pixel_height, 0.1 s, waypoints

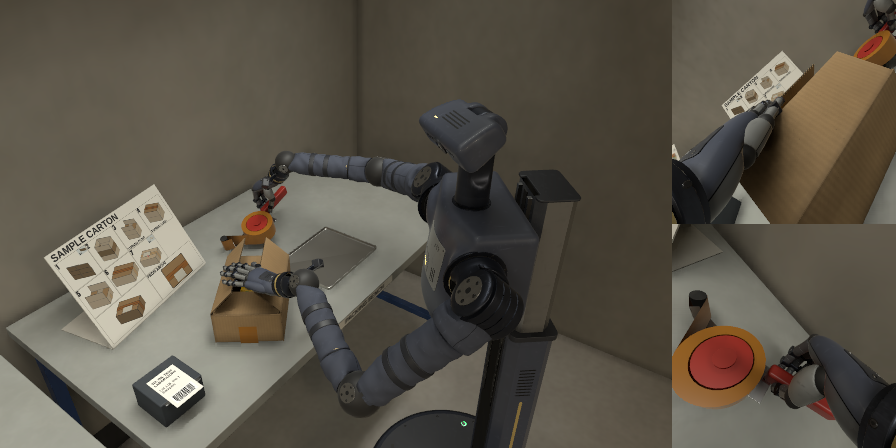R -266 1000 1679, 6 100 6, -88 2 47, 16, tips 17 29 124, 21 60 125, 4 59 125, -12 58 122, -27 56 109. L -241 976 1179, -38 89 25, 75 46 -48, 30, tips 56 -104 74, 27 -144 96, 4 -153 102, -18 -145 97, -39 -121 88. Base. Camera 1088, -1 54 84, 100 2 0

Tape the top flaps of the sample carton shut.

R258199134524500486485t502537482i499479491m501490496r500495498l501500501 L257303080500501499501t500500500i500501500m500500500r500500500l499498496 B500500500
